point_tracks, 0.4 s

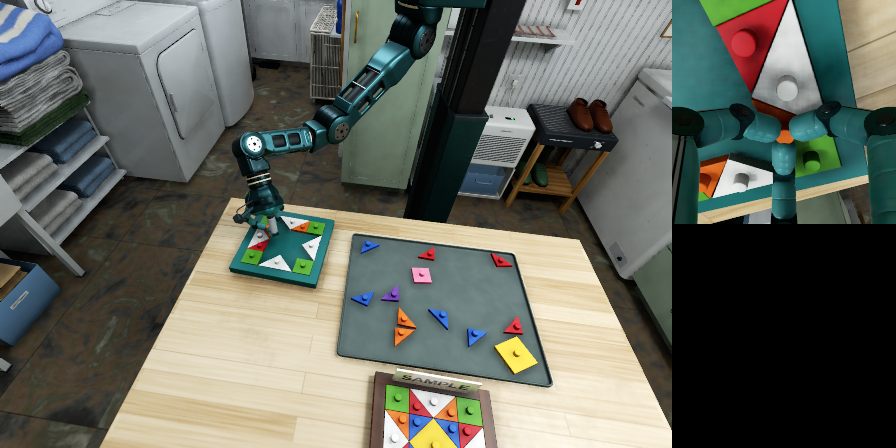R -191 15 945, -4 68 73, -47 -66 59, 9, tips 0 -12 135, 12 7 136, -11 6 136. Base. Camera 732, 4 -69 -73
0: (262.6, 197.1, 0.858)
1: (269.6, 231.8, 0.937)
2: (266.1, 225.1, 0.954)
3: (0.000, -0.012, 0.135)
4: (0.012, 0.007, 0.136)
5: (-0.011, 0.006, 0.136)
base: (0.000, 0.000, 0.000)

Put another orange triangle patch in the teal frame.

0: (262.2, 197.2, 0.860)
1: (268.6, 230.9, 0.941)
2: (266.1, 226.2, 0.953)
3: (0.000, 0.001, 0.126)
4: (-0.006, -0.003, 0.120)
5: (0.007, -0.005, 0.120)
